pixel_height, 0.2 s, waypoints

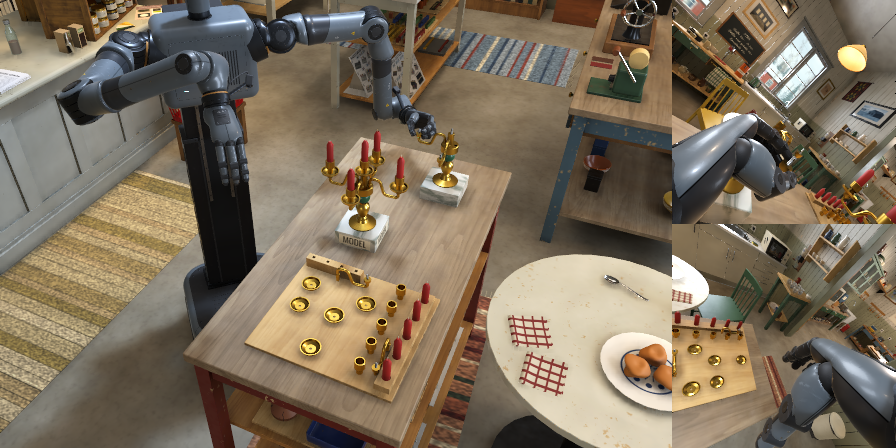R -235 780 1178, 0 100 0, 32 0 -95, 96, tips 17 -13 122, 29 106 123, 6 107 125, -18 107 121. L 269 1005 1700, -27 5 -96, -95 13 27, 16, tips 17 -29 123, 25 -61 124, 6 -62 125, -14 -43 56. Base. Camera 1205, 0 63 78, 100 0 0

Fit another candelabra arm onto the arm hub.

R234163426 L419129201500500500513t500506500i501491500m500492499r500501505 B500500500
